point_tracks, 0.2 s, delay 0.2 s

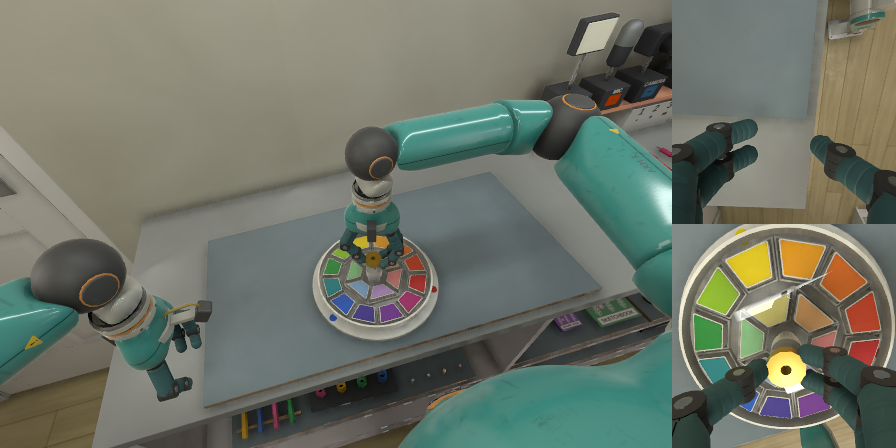R 69 63 607, 9 67 73, 99 0 -12, 22, tips 0 -20 145, 12 19 146, -12 20 146. L -225 207 483, 9 67 74, 24 70 -67, 41, tips 0 30 145, 12 -29 146, -12 -29 146. Base. Camera 591, -9 -67 -73
0: (370.9, 212.0, 0.519)
1: (360.3, 256.1, 0.610)
2: (382.6, 256.4, 0.605)
3: (0.000, -0.020, 0.145)
4: (0.012, 0.019, 0.146)
5: (-0.012, 0.020, 0.146)
10: (142.9, 326.2, 0.394)
11: (183.3, 382.2, 0.462)
12: (186.4, 341.6, 0.503)
13: (0.000, 0.030, 0.145)
14: (0.012, -0.029, 0.146)
15: (-0.012, -0.029, 0.146)
base: (0.000, 0.000, 0.000)

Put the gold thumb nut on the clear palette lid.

0: (370.0, 213.4, 0.522)
1: (364.6, 257.7, 0.612)
2: (379.0, 257.7, 0.608)
3: (0.000, -0.007, 0.140)
4: (0.012, 0.010, 0.143)
5: (-0.012, 0.009, 0.143)
10: (142.8, 326.3, 0.394)
11: (183.2, 382.2, 0.462)
12: (186.4, 341.7, 0.503)
